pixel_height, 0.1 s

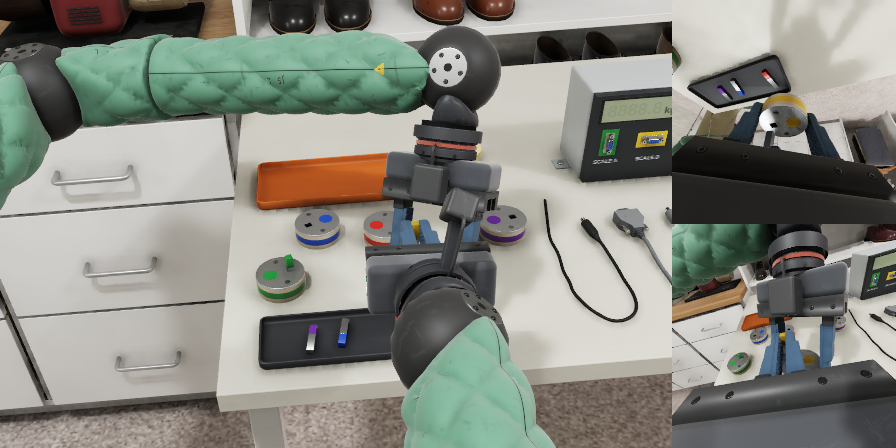R 57 445 587, -3 22 98, 100 2 3, 7. L 72 495 585, -16 87 -46, 88 -9 -47, 59. Camera 585, -3 59 81, 100 5 0

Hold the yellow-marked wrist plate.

R415232140500500500493 L428270090500500500490
